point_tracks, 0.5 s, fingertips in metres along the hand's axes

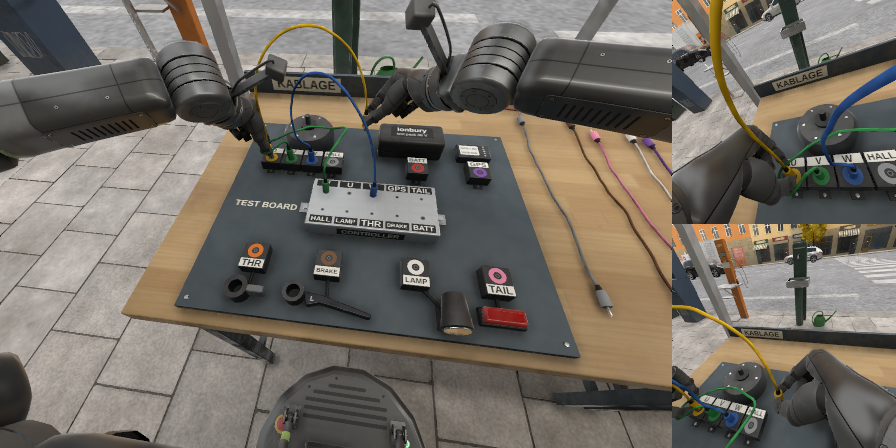R 63 -204 489, -64 33 69, 18 -81 56, 1, tips 14 36 125, 16 58 127, 7 45 66, -10 42 58, -22 41 53. L -144 -164 546, 23 50 83, 27 79 -55, 4, tips 15 -33 124, 15 -61 126, 6 -44 74, -10 -40 66, -22 -39 59. Base. Camera 417, -2 -57 -82
0: (424.5, 66.7, 0.406)
1: (367.8, 117.9, 0.483)
2: (369.0, 111.4, 0.495)
3 thumb: (0.014, 0.036, 0.125)
4 index: (0.016, 0.058, 0.127)
5 middle: (0.007, 0.045, 0.066)
6 ring: (-0.010, 0.042, 0.058)
7 little: (-0.022, 0.041, 0.053)
10: (234.6, 91.9, 0.446)
11: (267.1, 148.2, 0.539)
12: (265.7, 141.2, 0.553)
13 thumb: (0.015, -0.033, 0.124)
14 index: (0.015, -0.061, 0.126)
15 middle: (0.006, -0.044, 0.074)
16 ring: (-0.010, -0.040, 0.066)
17 little: (-0.022, -0.039, 0.059)
base: (0.000, 0.000, 0.000)

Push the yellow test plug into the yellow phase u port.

0: (424.5, 66.7, 0.406)
1: (367.8, 117.8, 0.483)
2: (368.9, 111.6, 0.494)
3 thumb: (0.015, 0.044, 0.122)
4 index: (0.017, 0.050, 0.124)
7 little: (-0.021, 0.041, 0.052)
10: (236.9, 93.9, 0.445)
11: (267.8, 149.0, 0.541)
12: (266.5, 142.8, 0.552)
13 thumb: (0.020, -0.070, 0.108)
14 index: (0.023, -0.023, 0.107)
15 middle: (0.007, -0.044, 0.071)
16 ring: (-0.010, -0.040, 0.063)
17 little: (-0.021, -0.039, 0.057)
